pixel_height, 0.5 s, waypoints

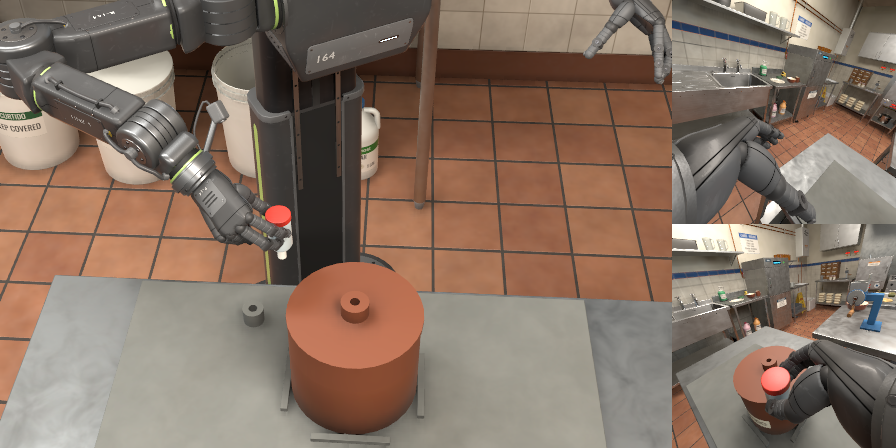R -88 884 888, 68 70 20, 28 1 -96, 26, tips 13 18 105, 20 56 106, 5 56 105, -9 36 47, -18 35 43. L 394 774 1097, -39 61 -69, -88 -3 47, 81, tips 13 10 103, 18 -89 104, 3 -89 105, -11 -90 102, -24 -88 86. Base. Camera 1140, -1 70 71, 100 1 0

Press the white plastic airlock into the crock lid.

R348258270499500501485t502522494i499490497m499488496r500500500l500500500 L624061366500500500500 B500500500
